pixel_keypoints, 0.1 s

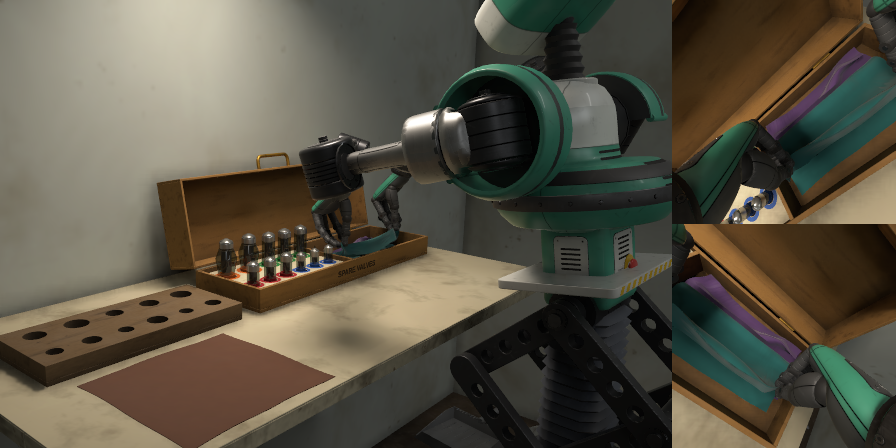R 145 5 1679, 24 97 1, -78 19 60, 0, tips 13 41 126, 19 53 126, 3 51 126, -13 47 121, -28 49 109. L 14 39 1513, 22 98 -2, 70 -17 -69, 0, tips 13 -39 124, 20 -46 124, 4 -50 125, -13 -46 122, -28 -49 110. Base. Camera 1209, 2 -98 -21

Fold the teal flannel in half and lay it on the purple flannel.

R543435501560501499553504499t504524491i500484494m502492497r500500500l500500500 L493450501510523497502527501t504481493i500505497m501505497r500500500l500500500 B500500500
